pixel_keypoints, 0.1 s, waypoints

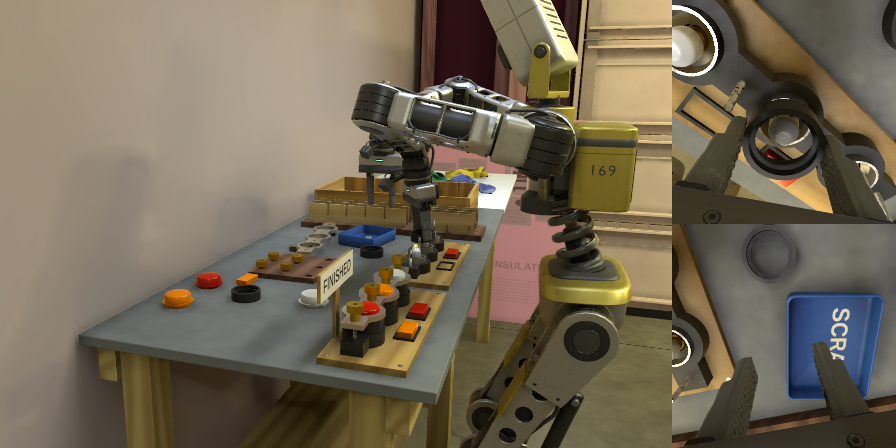R 117 -60 1571, -1 98 22, -95 -8 31, 44. L 205 20 1444, 13 96 25, -19 -22 96, 57. Base. Camera 417, 0 -97 -22

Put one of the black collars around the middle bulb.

R545395500556465500532463500 L580439500579507498589518503 B500500500
